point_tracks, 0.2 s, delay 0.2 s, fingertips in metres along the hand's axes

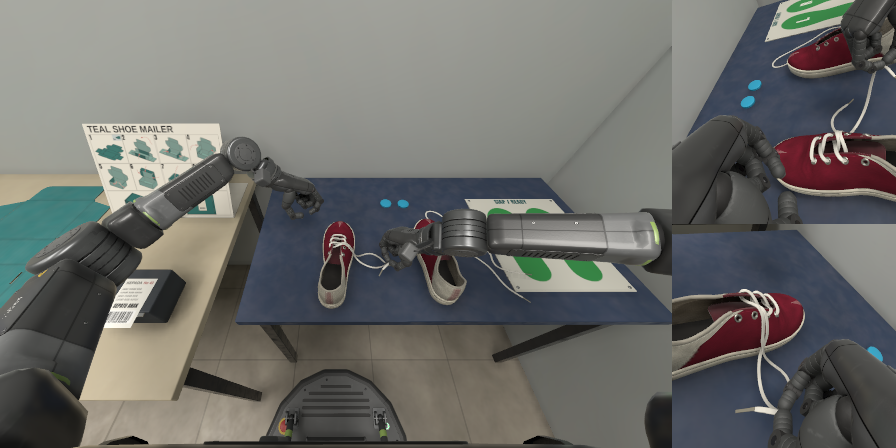R 137 100 577, -12 75 66, -46 -63 63, 0, tips 18 39 107, 19 51 109, 6 44 68, -10 41 60, -21 40 54. L -80 -20 610, 13 81 57, -88 35 -31, 5, tips 18 -32 107, 18 -62 108, 6 -43 74, -10 -40 66, -21 -39 60. Base. Head 0 46. Camera 601, 0 -66 -76
0: (403.1, 227.7, 0.498)
1: (390.6, 264.7, 0.570)
2: (385.9, 259.0, 0.583)
3 thumb: (0.018, 0.039, 0.107)
4 index: (0.019, 0.051, 0.109)
5 middle: (0.006, 0.044, 0.068)
6 ring: (-0.010, 0.041, 0.060)
7 little: (-0.021, 0.040, 0.054)
10: (295.6, 174.4, 0.542)
11: (301.4, 217.3, 0.606)
12: (310.0, 214.1, 0.614)
13 thumb: (0.018, -0.032, 0.107)
14 index: (0.018, -0.062, 0.108)
15 middle: (0.006, -0.043, 0.074)
16 ring: (-0.010, -0.040, 0.066)
17 little: (-0.021, -0.039, 0.060)
base: (0.000, 0.000, 0.000)
head: (-0.001, 0.800)

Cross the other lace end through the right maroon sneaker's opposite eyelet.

0: (396.4, 220.4, 0.489)
1: (383.3, 255.7, 0.569)
2: (380.9, 249.2, 0.583)
3 thumb: (0.018, 0.042, 0.105)
4 index: (0.019, 0.048, 0.106)
7 little: (-0.020, 0.040, 0.055)
10: (295.6, 174.4, 0.542)
11: (301.4, 217.3, 0.606)
12: (309.9, 214.1, 0.614)
14 index: (0.019, -0.062, 0.108)
16 ring: (-0.010, -0.040, 0.065)
